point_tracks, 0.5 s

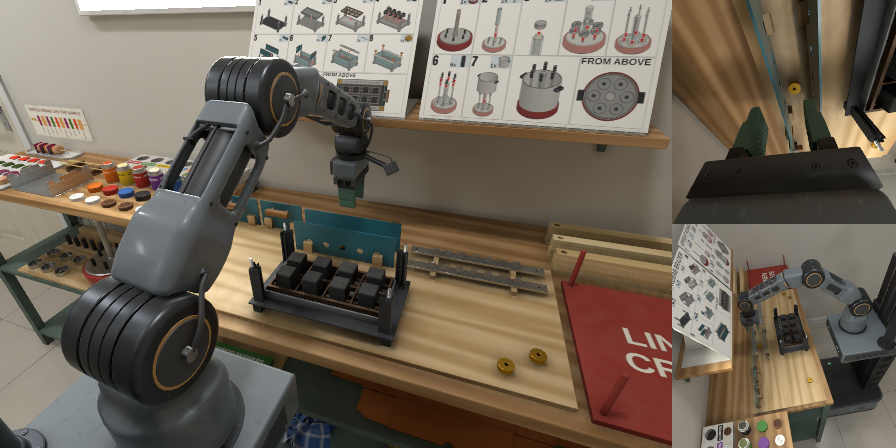R 38 -65 883, 3 86 52, -38 49 -79, 46. Base. Camera 560, -3 -85 -52
0: (350.5, 147.9, 0.821)
1: (355.4, 190.2, 0.909)
2: (345.8, 202.0, 0.857)
base: (0.000, 0.000, 0.000)

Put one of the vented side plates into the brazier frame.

0: (349.3, 151.6, 0.837)
1: (353.9, 192.5, 0.926)
2: (345.3, 204.5, 0.874)
